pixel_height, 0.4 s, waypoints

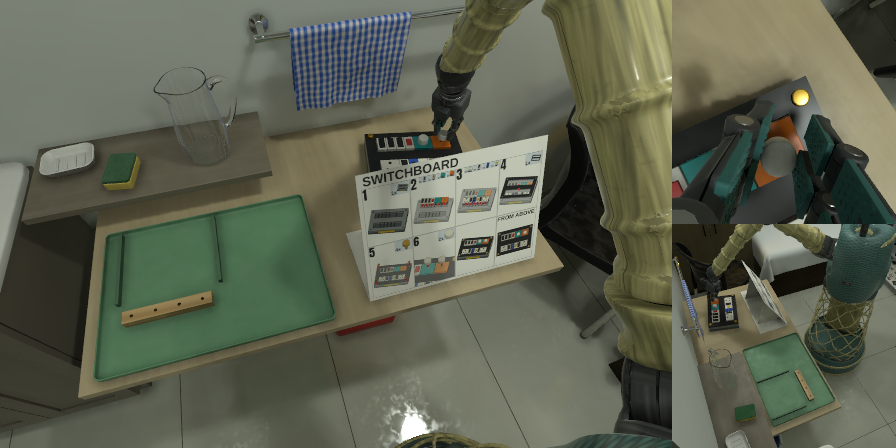R 307 703 809, 18 95 24, 80 0 -60, 27. Base. Camera 800, 0 82 57, 100 0 0

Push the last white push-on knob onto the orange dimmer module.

R444127095500500500488 B500500500
